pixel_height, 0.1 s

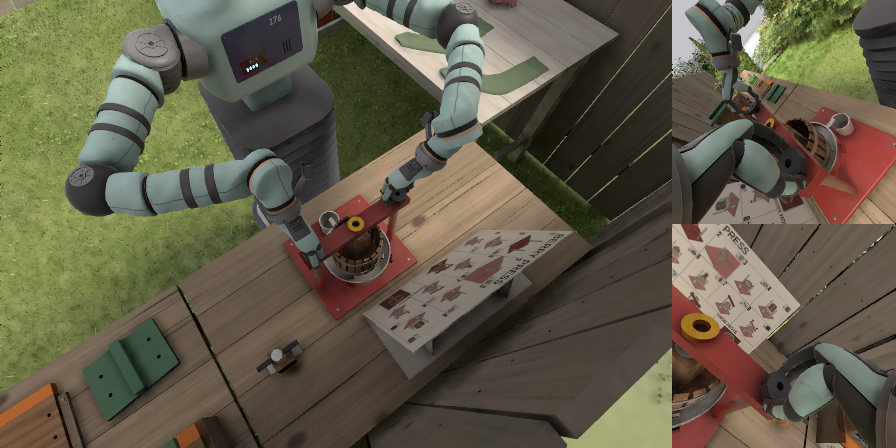R -88 701 277, 0 100 1, 53 1 -85, 31, tips 13 18 104, 18 62 105, 3 61 105. L 101 701 408, 0 100 0, 88 0 47, 34, tips 14 -16 105, 18 -63 105, 3 -63 105. Base. Camera 966, -5 90 43, 100 5 0

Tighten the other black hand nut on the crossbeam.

R311250265499545500485t502511498i499492499m501496499 L397193265500458500503t499502500i500498500m500497500 B500500500
